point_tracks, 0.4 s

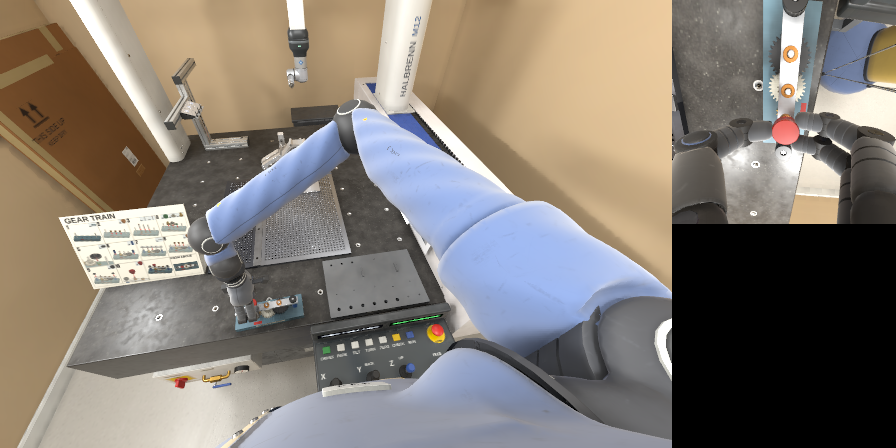R -284 274 803, -1 66 75, 22 73 -64, 21, tips 0 -23 159, 15 22 159, -15 20 159. Base. Camera 873, 0 -66 -75
0: (241.1, 287.6, 0.713)
1: (251.4, 298.0, 0.817)
2: (251.3, 309.6, 0.790)
3: (0.000, -0.023, 0.159)
4: (0.015, 0.022, 0.159)
5: (-0.015, 0.020, 0.159)
base: (0.000, 0.000, 0.000)

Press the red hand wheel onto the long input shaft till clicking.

0: (241.3, 288.3, 0.715)
1: (251.6, 300.5, 0.814)
2: (251.5, 308.0, 0.797)
3: (0.000, -0.016, 0.156)
4: (0.015, 0.014, 0.156)
5: (-0.015, 0.014, 0.157)
